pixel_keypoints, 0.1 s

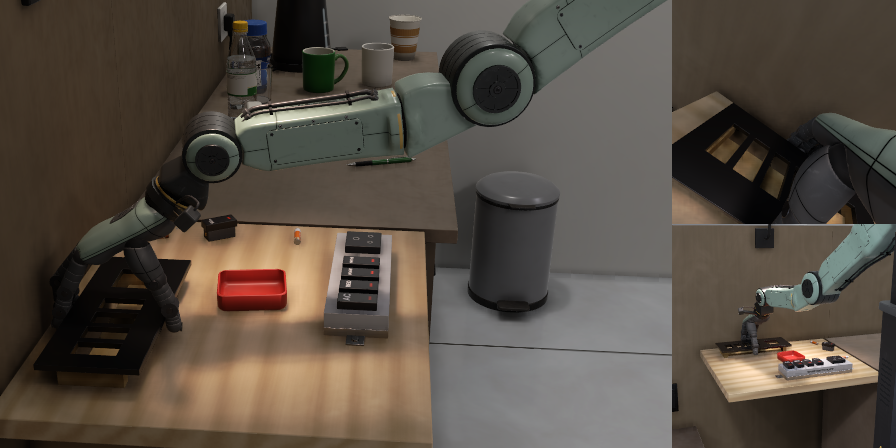R -282 121 1197, -4 93 36, -100 -5 4, 115, tips 20 -18 145, 27 128 147, 5 120 150, -16 122 145. Base. Camera 625, 2 -91 -40

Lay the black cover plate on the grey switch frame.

R276510500331644500231635500t499517505i500493502m500499501r500498500 B500500500
